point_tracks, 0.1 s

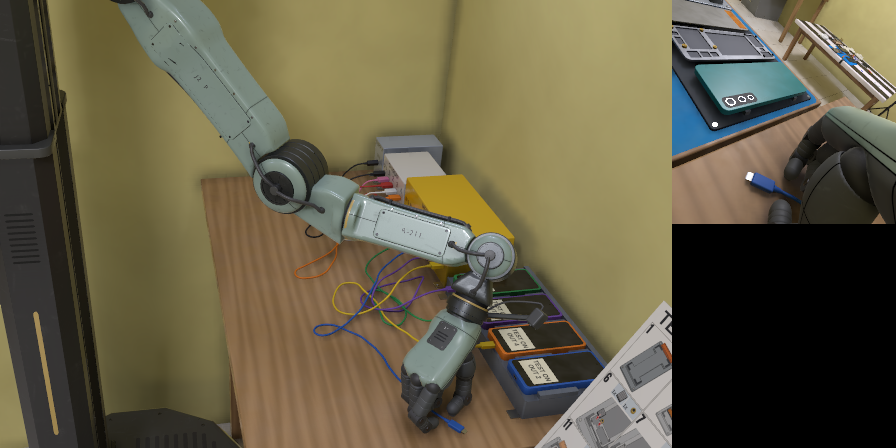R 160 300 1180, 3 90 44, -76 31 -57, 14, tips 22 33 129, 23 81 130, 8 53 90, -13 48 79. Base. Camera 830, 5 -87 -49
0: (442.5, 355.1, 1.127)
1: (447.6, 414.5, 1.190)
2: (432.3, 424.6, 1.170)
3: (0.022, 0.033, 0.129)
4: (0.023, 0.081, 0.130)
5: (0.008, 0.053, 0.090)
6: (-0.013, 0.048, 0.079)
base: (0.000, 0.000, 0.000)

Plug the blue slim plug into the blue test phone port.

0: (442.9, 353.1, 1.125)
1: (448.1, 412.6, 1.188)
2: (432.5, 422.8, 1.168)
3: (0.022, 0.034, 0.129)
4: (0.023, 0.080, 0.131)
